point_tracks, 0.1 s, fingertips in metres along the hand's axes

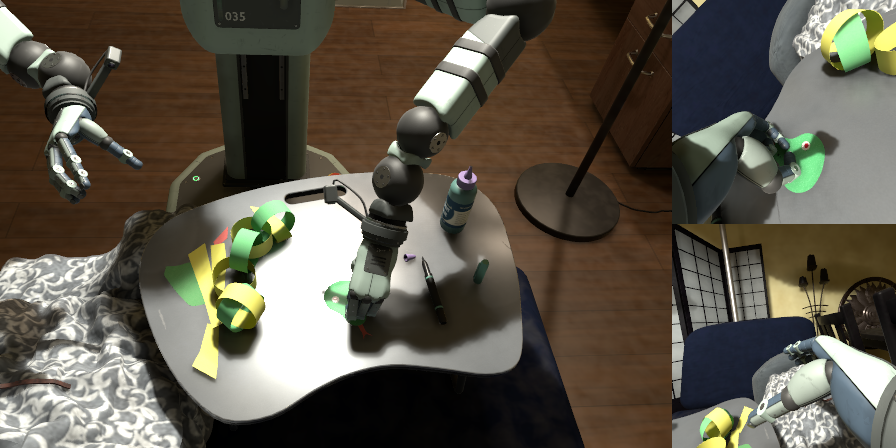R -289 -64 743, 73 69 -2, -36 36 -86, 81, tips 13 -10 103, 18 89 104, 3 90 105, -11 90 102. L 21 122 851, -24 66 71, 10 -71 70, 1, tips 14 -28 90, 16 -46 92, 5 -37 59, -9 -35 53. Camera 932, 7 -65 -75
0: (41.3, 108.5, 0.745)
1: (134.5, 162.2, 0.786)
2: (79.5, 184.5, 0.699)
3 thumb: (0.013, -0.010, 0.103)
4 index: (0.018, 0.089, 0.104)
5 middle: (0.003, 0.090, 0.105)
6 ring: (-0.011, 0.090, 0.102)
10: (372.8, 255.5, 0.766)
11: (349.7, 301.0, 0.858)
12: (348.6, 312.6, 0.843)
13 thumb: (0.014, -0.028, 0.090)
14 index: (0.016, -0.046, 0.092)
15 middle: (0.005, -0.037, 0.059)
16 ring: (-0.009, -0.035, 0.053)

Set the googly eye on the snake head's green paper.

0: (41.4, 108.5, 0.745)
1: (134.6, 162.3, 0.786)
2: (79.6, 184.4, 0.699)
10: (372.7, 255.8, 0.766)
11: (349.8, 299.3, 0.861)
12: (348.2, 314.8, 0.841)
13 thumb: (0.014, -0.025, 0.090)
14 index: (0.015, -0.053, 0.092)
15 middle: (0.005, -0.037, 0.061)
16 ring: (-0.009, -0.034, 0.055)
